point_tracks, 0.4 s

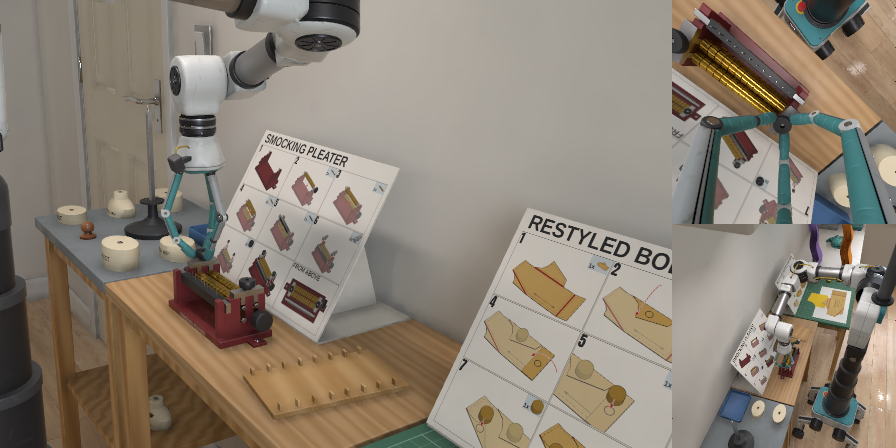R -231 47 1268, -2 96 28, -71 -22 68, 20, tips 0 -17 199, 12 8 198, -15 9 199. Camera 500, 3 -96 -28
0: (198.5, 182.5, 1.234)
1: (207.3, 253.5, 1.255)
2: (193.9, 247.9, 1.281)
3: (0.000, -0.017, 0.199)
4: (0.012, 0.008, 0.198)
5: (-0.015, 0.009, 0.199)

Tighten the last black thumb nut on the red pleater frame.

0: (199.7, 182.2, 1.235)
1: (212.7, 252.3, 1.260)
2: (190.1, 248.3, 1.277)
3: (0.000, -0.021, 0.199)
4: (0.014, 0.010, 0.198)
5: (-0.016, 0.010, 0.199)
